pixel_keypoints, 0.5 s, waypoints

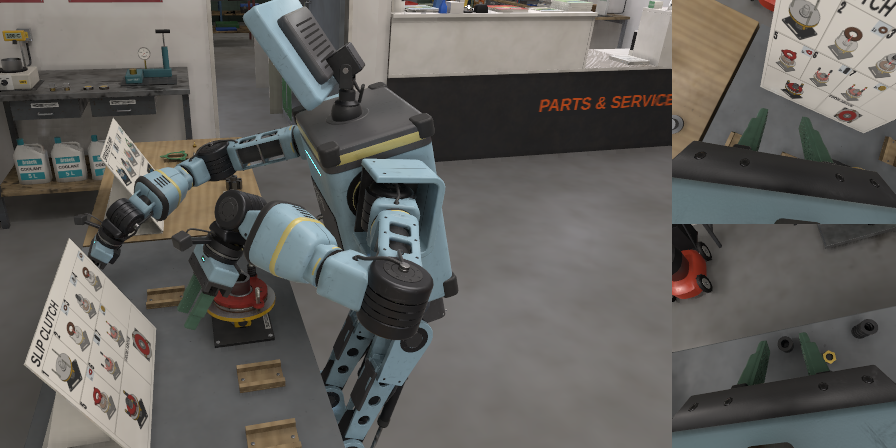R -667 137 1525, -63 75 20, -25 -43 87, 42. L -260 159 1027, -48 86 17, -43 -41 80, 45. Base. Camera 855, 2 -90 -44

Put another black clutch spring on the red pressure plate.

R269538506243597506246579506 L383546500
